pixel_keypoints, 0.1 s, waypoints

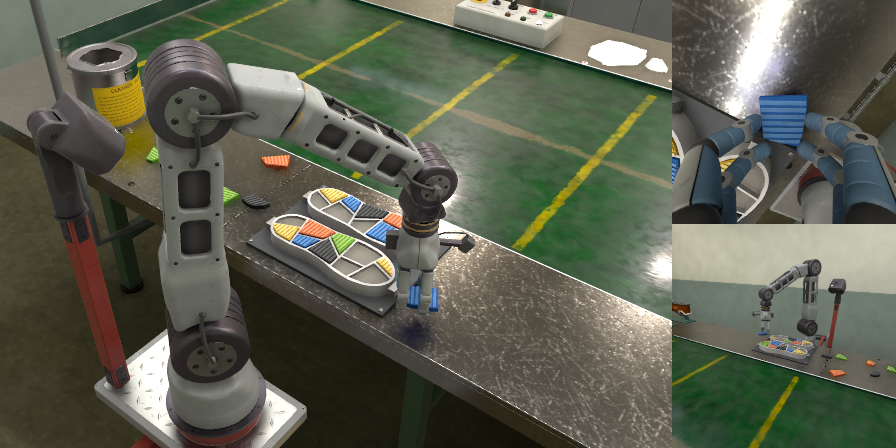R 132 121 1189, -2 78 62, -9 62 -78, 45, tips 18 -31 146, 18 30 146, -18 23 145, -18 -23 145. Camera 879, 2 -78 -62

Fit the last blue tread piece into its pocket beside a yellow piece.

R569493507555561499572585514t500506499i500492499m500500499r500500500
